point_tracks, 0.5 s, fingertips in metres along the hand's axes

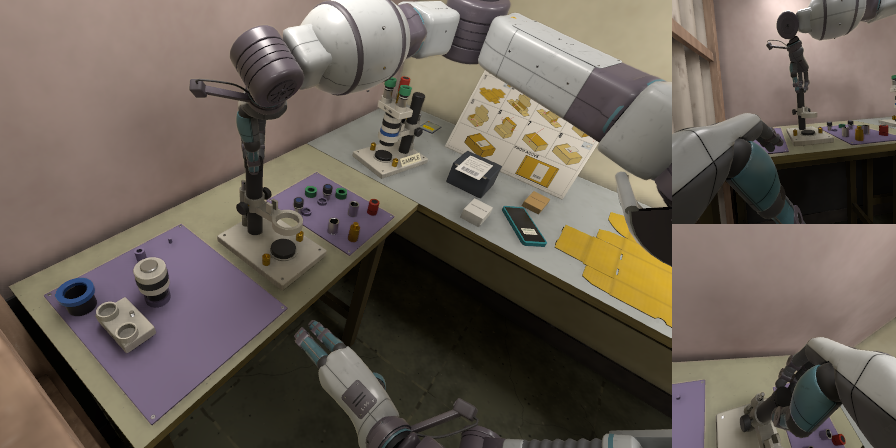R -166 -133 767, -13 75 64, -15 -66 74, 27, tips 22 33 153, 34 80 155, 9 80 154. L 8 235 660, -15 10 98, 71 70 4, 119, tips 21 14 152, 30 -130 154, 6 -130 154. Base. Camera 636, 13 -75 -65
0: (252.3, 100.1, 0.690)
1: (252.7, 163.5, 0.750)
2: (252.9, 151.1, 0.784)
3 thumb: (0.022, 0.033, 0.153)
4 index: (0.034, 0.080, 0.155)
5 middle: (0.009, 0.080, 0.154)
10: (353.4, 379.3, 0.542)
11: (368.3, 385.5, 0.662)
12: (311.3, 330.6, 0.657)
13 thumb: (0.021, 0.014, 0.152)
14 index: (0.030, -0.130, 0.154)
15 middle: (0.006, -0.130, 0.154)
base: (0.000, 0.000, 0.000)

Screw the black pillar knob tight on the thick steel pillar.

0: (251.6, 99.1, 0.687)
1: (252.1, 160.7, 0.753)
2: (254.2, 152.3, 0.778)
3 thumb: (0.023, 0.051, 0.148)
4 index: (0.033, 0.071, 0.152)
5 middle: (0.008, 0.071, 0.151)
10: (353.7, 379.5, 0.542)
11: (368.5, 385.6, 0.662)
12: (311.5, 330.7, 0.657)
13 thumb: (0.021, 0.013, 0.152)
